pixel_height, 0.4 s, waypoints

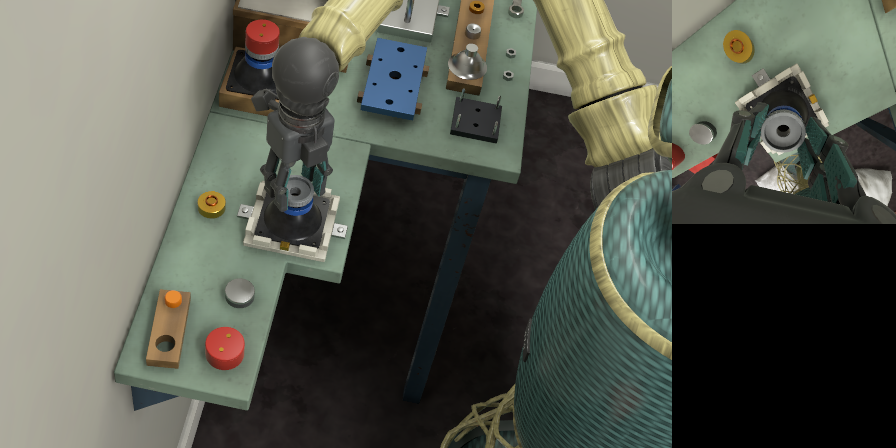R 47 1184 996, 0 100 0, 85 0 53, 51. Camera 1273, 7 79 61, 100 -9 0

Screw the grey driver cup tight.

R295184087500602501490
